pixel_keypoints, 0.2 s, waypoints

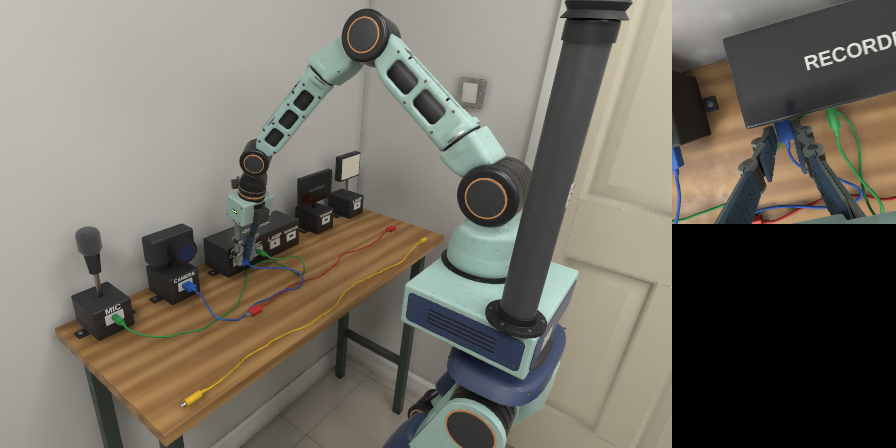R -238 79 1138, -22 81 54, 62 -31 72, 23. Base. Camera 622, 4 -91 -42

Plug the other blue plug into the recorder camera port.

R412487499399550496416539502
